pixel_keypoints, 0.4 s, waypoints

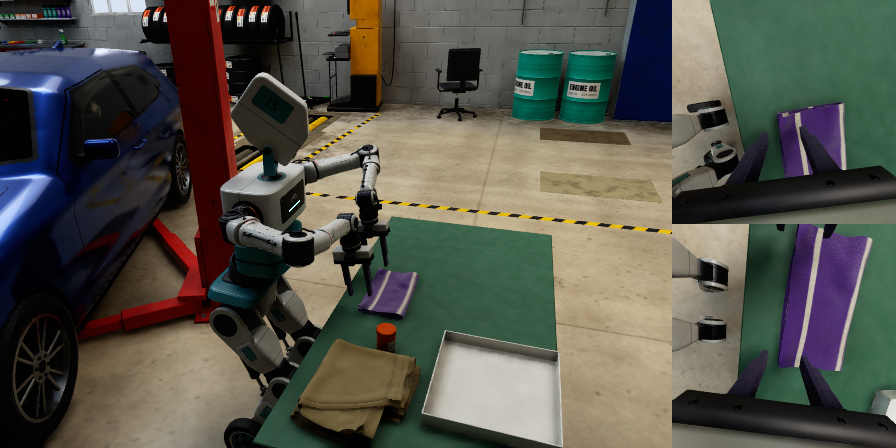R 84 232 1762, 19 91 36, 92 -4 -39, 58. L 156 146 1942, 19 91 36, 92 -4 -39, 58. Base. Camera 1022, -3 -91 -42

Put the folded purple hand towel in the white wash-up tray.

R524565506518610507539612508 L540526500553570502533568501 B500500500
